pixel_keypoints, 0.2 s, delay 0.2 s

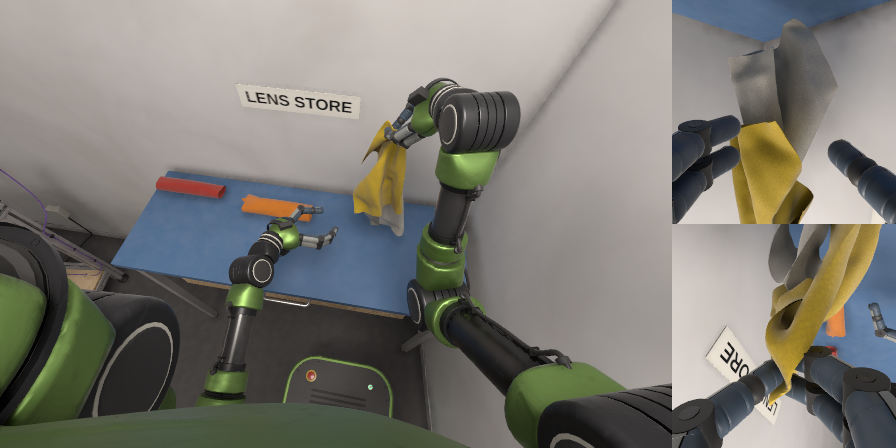R 122 -193 585, -38 1 93, -35 92 -16, 0, tips 0 -8 146, 12 5 148, -12 4 147. L -30 -6 760, 85 -26 46, -47 -75 45, 59, tips 0 39 145, 12 -37 147, -12 -37 147. Base. Camera 1710, 0 -51 -86

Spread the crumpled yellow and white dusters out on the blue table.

R616310452566331447562344447t500513494i500488494m500489495 L447514500481477502496514498t500501500i500500500m500500500 B500500500
